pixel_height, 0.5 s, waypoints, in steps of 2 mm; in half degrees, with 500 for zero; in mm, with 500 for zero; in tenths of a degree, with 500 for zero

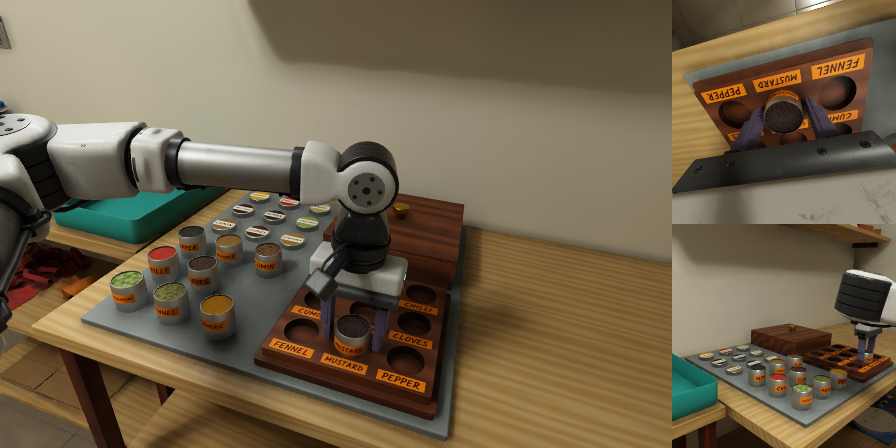R 41 382 398, 0 100 0, -95 0 32, 58. Base. Camera 1302, 2 48 88, 100 -5 0

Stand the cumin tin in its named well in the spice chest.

R353320470500500500508
